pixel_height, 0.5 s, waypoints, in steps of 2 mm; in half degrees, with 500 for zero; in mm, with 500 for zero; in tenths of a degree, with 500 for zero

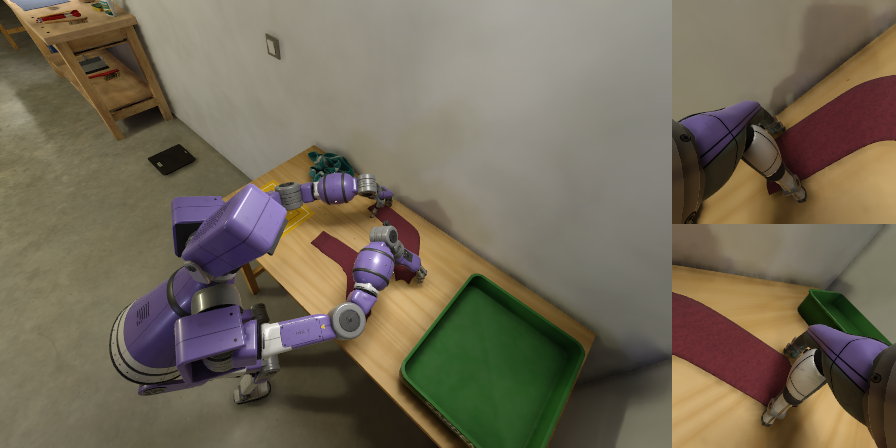R 283 964 540, 1 100 0, 97 -1 -26, 96, tips 15 -8 124, 21 102 125, 4 103 125, -13 103 122. L 225 964 836, 0 100 0, -75 0 -66, 94, tips 15 8 124, 21 -97 127, 4 -103 125, -12 -103 122. Base. Camera 1778, 3 79 61, 100 -3 0

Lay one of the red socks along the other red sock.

R404271404500500501501t500499500i500500500m500500500r500501500 L380209404499500501502t500500500i500494499m500500500r500500500 B500500500
